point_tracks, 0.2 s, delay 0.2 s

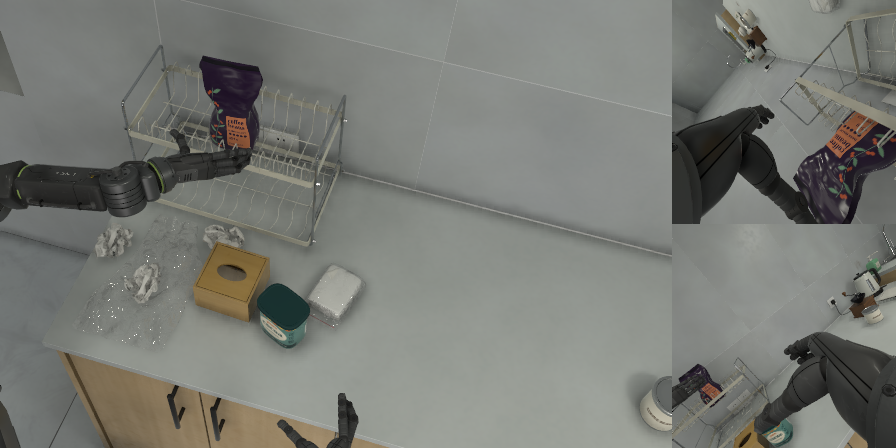R -35 289 1225, -38 -68 63, 92 -34 20, 81, tips 13 -10 103, 18 89 104, 3 90 105, -11 90 102, -24 88 86. L -227 -152 1474, 26 -77 58, -94 -33 -2, 81, tips 13 31 89, 17 -110 89, 3 -111 90, -11 -111 88, -26 -104 71. Camera 1492, 6 -58 -81
0: (343.1, 481.1, 1.150)
1: (281.7, 424.8, 1.215)
2: (342.6, 399.4, 1.235)
3: (0.013, -0.010, 0.103)
4: (0.018, 0.089, 0.104)
5: (0.003, 0.090, 0.105)
6: (-0.011, 0.090, 0.102)
7: (-0.024, 0.088, 0.086)
10: (187.9, 189.0, 1.405)
11: (185.9, 131.0, 1.473)
12: (237.6, 149.2, 1.475)
13: (0.013, 0.031, 0.089)
14: (0.017, -0.110, 0.089)
15: (0.003, -0.111, 0.090)
16: (-0.011, -0.111, 0.088)
17: (-0.026, -0.104, 0.071)

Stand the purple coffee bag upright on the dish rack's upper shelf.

done
